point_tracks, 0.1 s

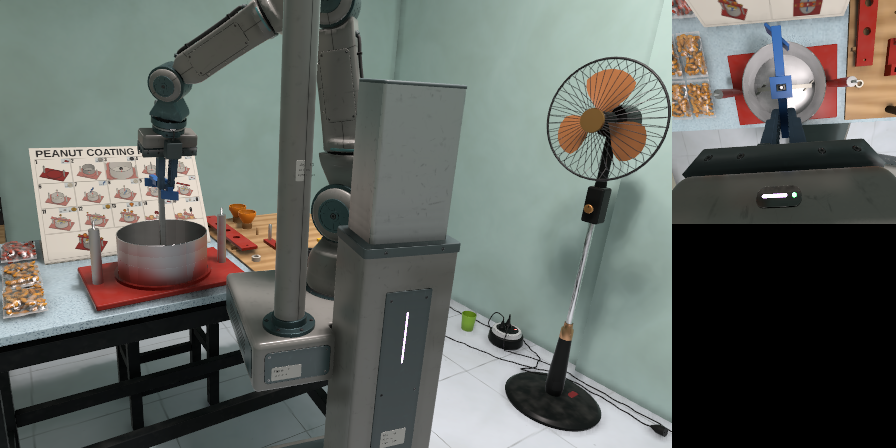R -373 -90 1058, -21 85 48, 82 -12 57, 11. Base. Camera 489, 7 -95 -29
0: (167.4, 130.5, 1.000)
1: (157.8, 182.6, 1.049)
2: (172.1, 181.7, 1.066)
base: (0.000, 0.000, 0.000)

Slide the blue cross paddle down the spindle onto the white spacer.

0: (167.5, 133.5, 1.002)
1: (160.4, 185.2, 1.054)
2: (169.7, 184.5, 1.065)
